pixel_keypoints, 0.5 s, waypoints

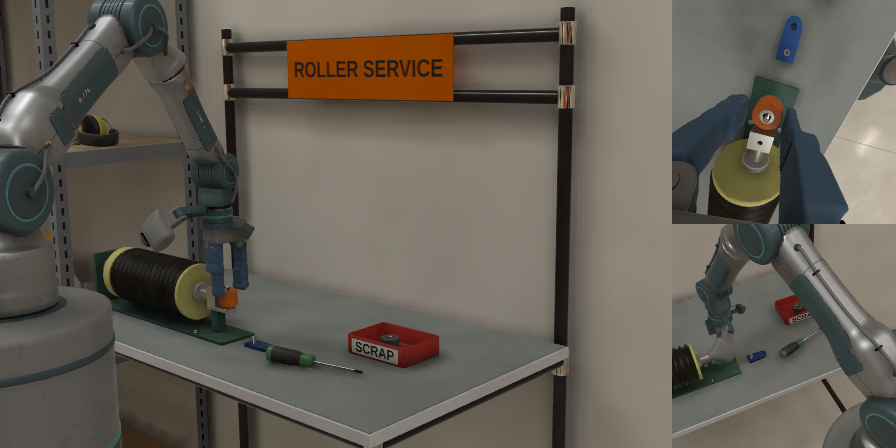R -239 137 1885, 2 98 19, -70 15 -70, 44. Base. Camera 573, -2 -98 -18

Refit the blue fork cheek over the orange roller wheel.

R390489490403572488378579488 B500500500
